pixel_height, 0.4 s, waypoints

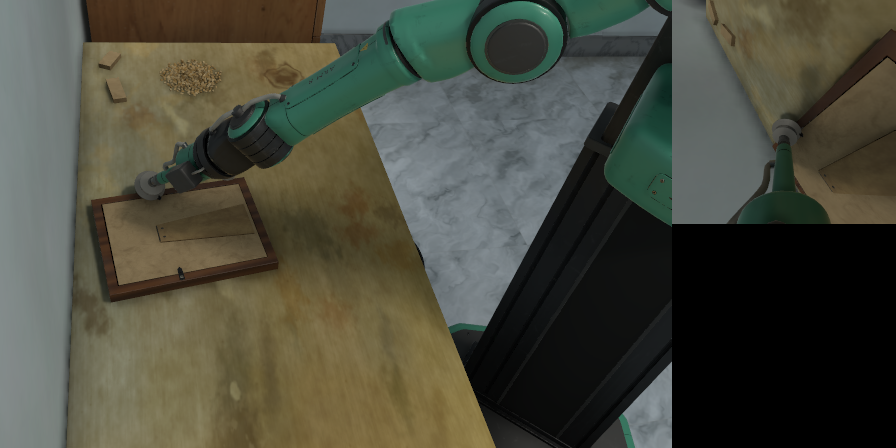R -190 714 715, -64 71 29, 65 71 -29, 40. Camera 732, 10 72 69, 99 -14 0

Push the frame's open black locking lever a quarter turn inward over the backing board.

R150183034500501500500
